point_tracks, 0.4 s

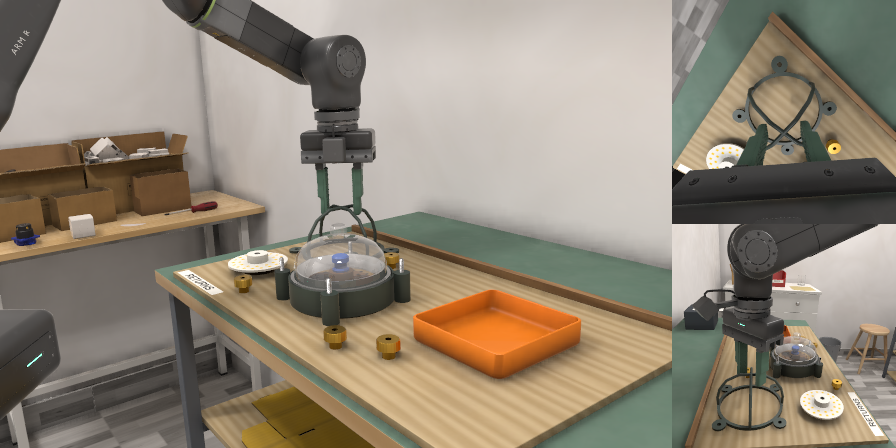R 8 -28 983, 5 97 24, 98 0 -19, 41. Camera 298, -5 -97 -24
0: (336.7, 130.0, 0.954)
1: (321.6, 205.8, 0.989)
2: (359.1, 205.5, 0.977)

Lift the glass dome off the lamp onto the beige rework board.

0: (336.6, 119.9, 0.950)
1: (319.8, 196.4, 0.985)
2: (360.7, 196.1, 0.972)
